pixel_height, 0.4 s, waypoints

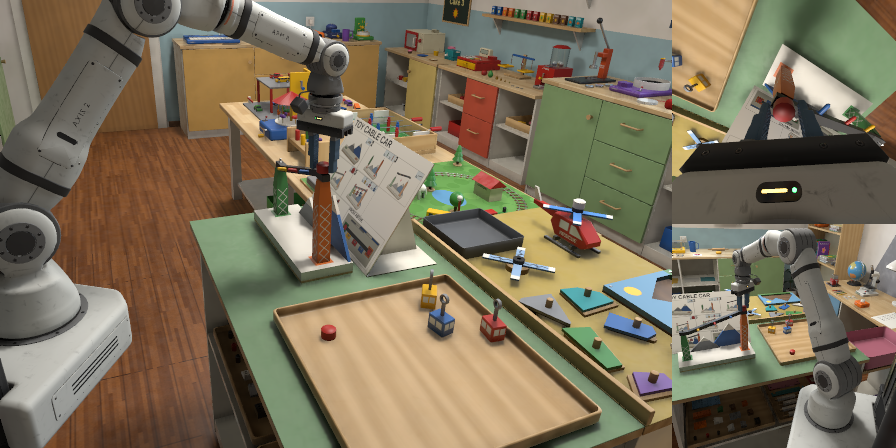R -13 399 1123, -1 100 0, -86 -1 51, 37. Base. Camera 668, 2 43 90, 100 -4 0

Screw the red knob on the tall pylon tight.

R322164268500391500500 B500500500
